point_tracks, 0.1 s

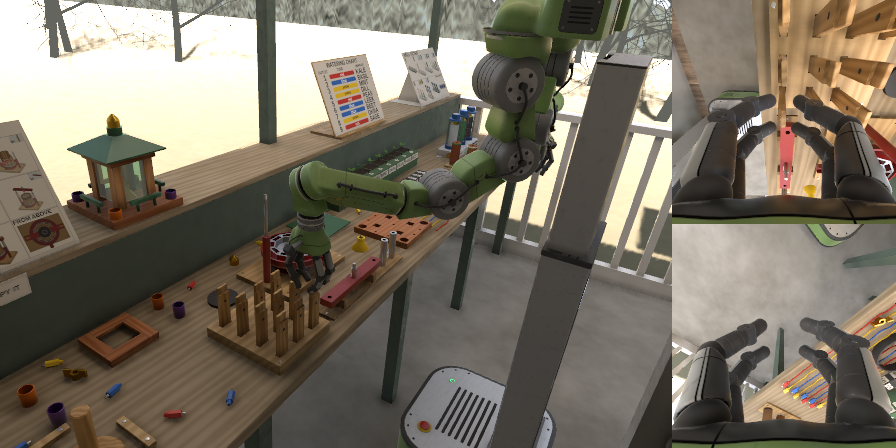R 743 -201 1797, -5 89 44, -98 4 -18, 35, tips 18 -26 147, 18 26 147, -18 26 147, -18 -26 147. L -63 137 1120, -4 89 44, -84 -28 47, 18, tips 18 17 146, 18 -17 147, -18 -17 147, -18 17 146. Base. Camera 785, 5 -90 -44
0: (539.7, 138.6, 1.744)
1: (538.9, 169.4, 1.802)
2: (525.5, 169.8, 1.792)
3: (0.018, -0.026, 0.147)
4: (0.018, 0.026, 0.147)
5: (-0.018, 0.026, 0.147)
6: (-0.018, -0.026, 0.147)
10: (309.2, 236.3, 1.066)
11: (301.7, 278.8, 1.129)
12: (314.8, 284.2, 1.111)
13: (0.018, 0.017, 0.146)
14: (0.018, -0.017, 0.147)
15: (-0.018, -0.017, 0.147)
16: (-0.018, 0.017, 0.146)
base: (0.000, 0.000, 0.000)

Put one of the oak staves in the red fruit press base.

10: (309.1, 237.7, 1.067)
11: (301.7, 280.0, 1.130)
12: (314.8, 285.5, 1.112)
14: (0.018, -0.017, 0.146)
15: (-0.018, -0.017, 0.146)
